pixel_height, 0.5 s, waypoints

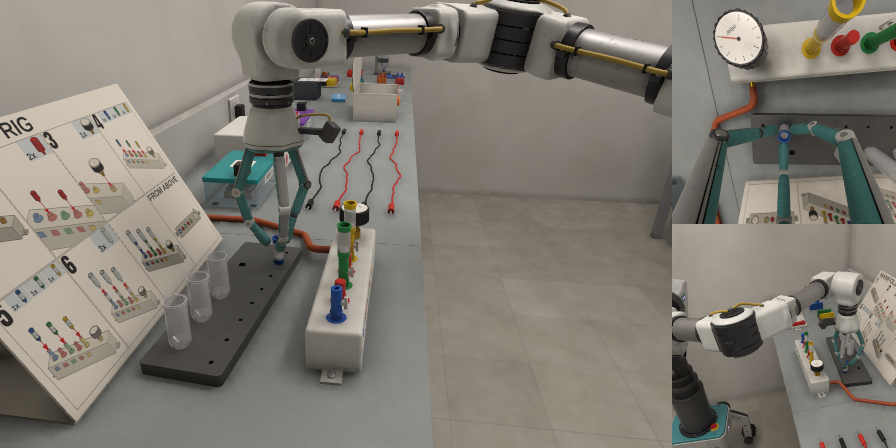R -86 336 683, 0 100 0, -67 0 -74, 20, tips 0 -16 199, 14 8 200, -15 8 199. Camera 393, 0 41 91, 100 -1 0

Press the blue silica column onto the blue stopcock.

R279216102500500500480t500513496i485491495m514492496
